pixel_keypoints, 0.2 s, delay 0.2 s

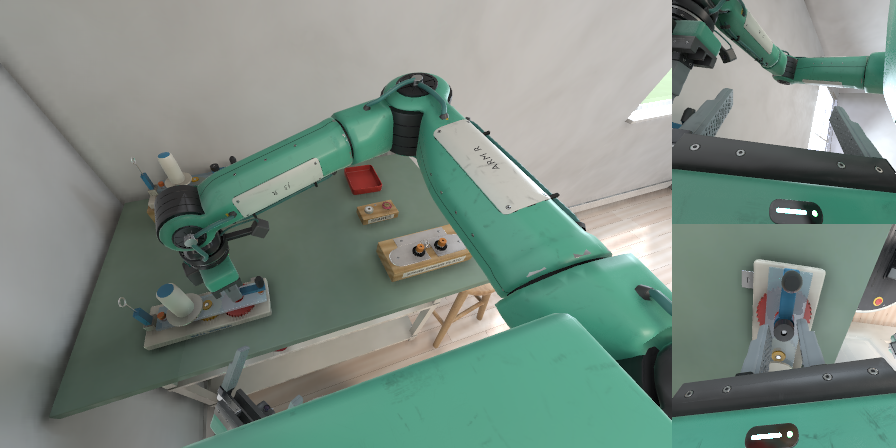R -209 129 511, 0 66 75, 57 61 -54, 29. L -107 238 390, 36 -93 -12, 80 37 -47, 110. Base. Head -17 48. Camera 546, 0 -67 -74

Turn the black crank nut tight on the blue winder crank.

R374544501384594476408595527 L405825500 B500500500 E501500
